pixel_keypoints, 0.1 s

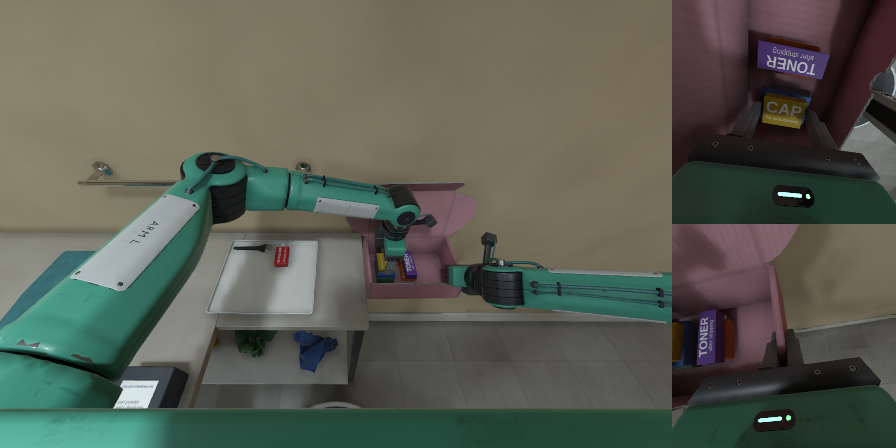R 330 128 698, 0 3 100, 100 0 0, 9. L 144 101 704, 0 68 73, -1 73 -68, 67. Base. Head 0 47. Camera 684, 0 -68 -73

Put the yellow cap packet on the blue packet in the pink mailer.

R640577498612566499618566499 L558498464 B500500500
